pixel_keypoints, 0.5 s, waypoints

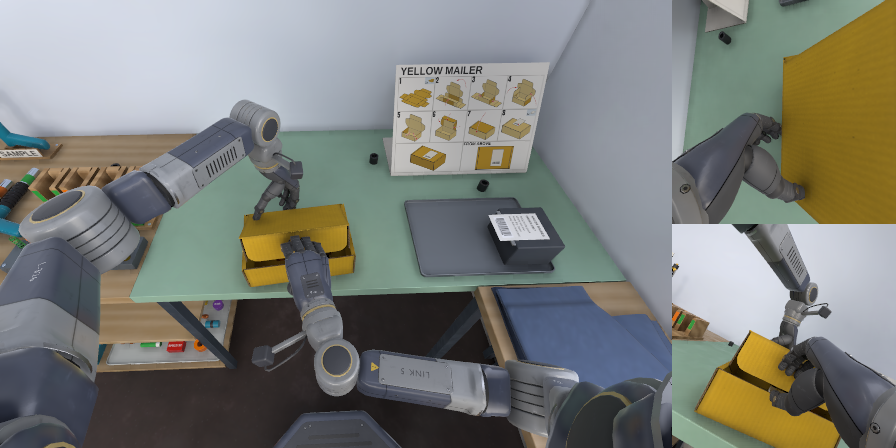R -95 75 620, -35 -15 93, -9 -98 -19, 33, tips 15 23 125, 21 71 125, 4 70 125, -13 70 121, -28 73 109. L -147 -29 725, -39 79 48, -59 19 -79, 83, tips 14 3 124, 21 -95 125, 4 -96 125, -12 -96 122, -27 -96 107. Base. Camera 1400, 0 -62 -78

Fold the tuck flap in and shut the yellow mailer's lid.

R469595525456590521453550525t500500500i500499500m499503500r500502500l500500500 L448421480423495511453476493t501500500i501501500m500500500r500500500l500499500 B500500500
